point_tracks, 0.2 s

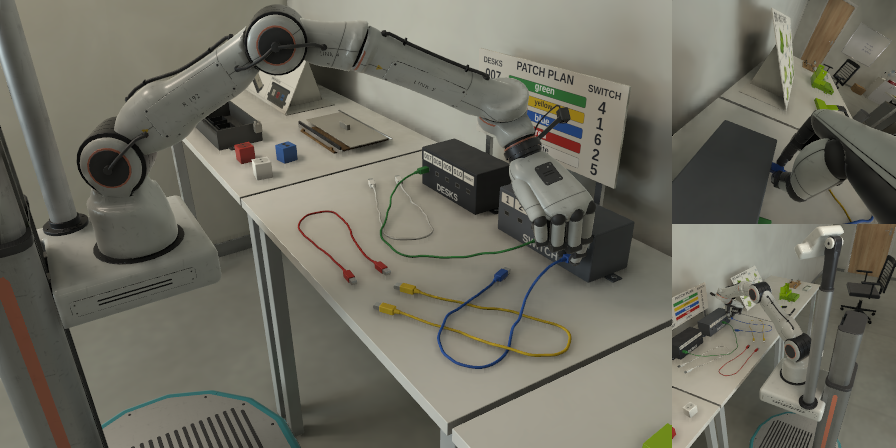R 421 52 1127, 25 84 49, 31 41 -86, 2, tips 21 48 176, 23 78 178, 9 64 89, -15 61 79, -31 60 72. Base. Camera 663, -7 -88 -47
0: (563.9, 194.5, 1.068)
1: (564.7, 248.9, 1.136)
2: (572.3, 254.3, 1.118)
3: (0.021, 0.048, 0.176)
4: (0.023, 0.078, 0.178)
5: (0.009, 0.064, 0.089)
6: (-0.015, 0.061, 0.079)
7: (-0.031, 0.060, 0.072)
base: (0.000, 0.000, 0.000)

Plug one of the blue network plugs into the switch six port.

0: (564.3, 194.2, 1.069)
1: (565.5, 248.8, 1.136)
2: (572.5, 253.7, 1.119)
3: (0.026, 0.069, 0.169)
4: (0.026, 0.057, 0.170)
6: (-0.015, 0.062, 0.079)
